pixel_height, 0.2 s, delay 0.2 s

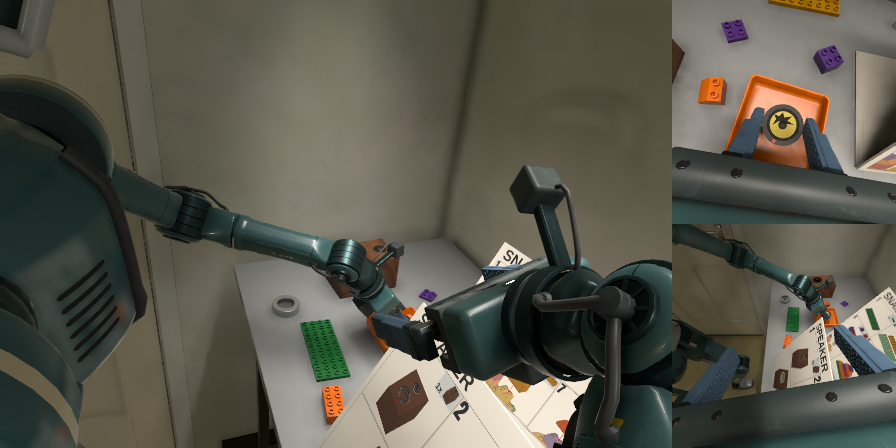R 109 261 350, -30 52 80, 88 -17 44, 110. L 164 624 776, 57 78 25, 39 0 -92, 46. Base. Camera 672, 3 47 88, 100 -6 0

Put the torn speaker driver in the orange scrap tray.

L399318046499500500524
